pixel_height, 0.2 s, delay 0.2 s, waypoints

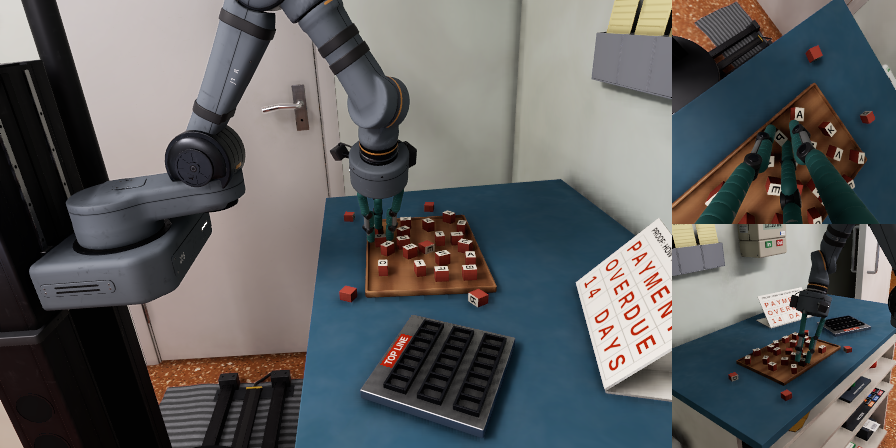R 50 388 852, -1 91 42, -2 -42 91, 26. Base. Camera 424, -4 39 92, 100 9 0

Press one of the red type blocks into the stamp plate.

R379228039500501501474 B500499500
